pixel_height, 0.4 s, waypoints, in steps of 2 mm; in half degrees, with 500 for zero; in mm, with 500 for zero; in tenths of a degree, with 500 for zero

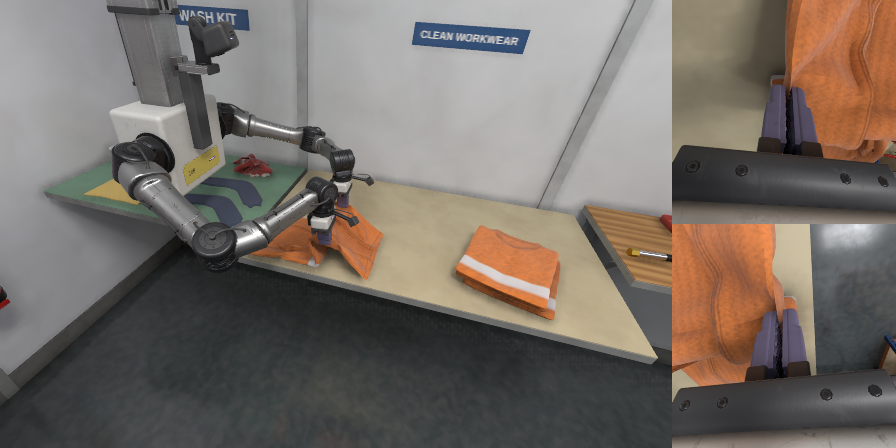R -3 632 827, 9 100 -3, -26 0 -97, 4. L 59 634 1061, 9 100 -2, -26 0 -97, 4. Base. Camera 1555, 3 57 82, 100 -5 0

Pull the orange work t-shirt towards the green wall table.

R305246439502500507497 L325209438502500506497 B500500500
